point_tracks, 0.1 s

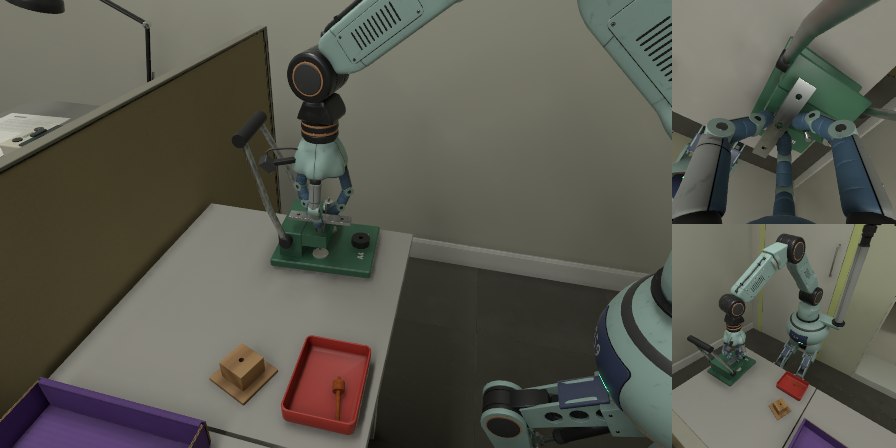R -27 -19 816, -1 82 57, 19 -56 81, 23, tips 0 -22 147, 15 10 145, -16 10 145. Base. Camera 557, 0 -82 -57
0: (319.3, 151.9, 0.747)
1: (317.7, 219.2, 0.799)
2: (322.8, 206.2, 0.833)
3: (0.000, -0.022, 0.147)
4: (0.015, 0.010, 0.145)
5: (-0.016, 0.010, 0.145)
base: (0.000, 0.000, 0.000)

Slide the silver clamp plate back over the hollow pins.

0: (319.1, 145.2, 0.742)
1: (319.0, 211.1, 0.799)
2: (321.0, 202.6, 0.822)
3: (0.000, -0.015, 0.144)
4: (0.014, 0.005, 0.144)
5: (-0.014, 0.005, 0.144)
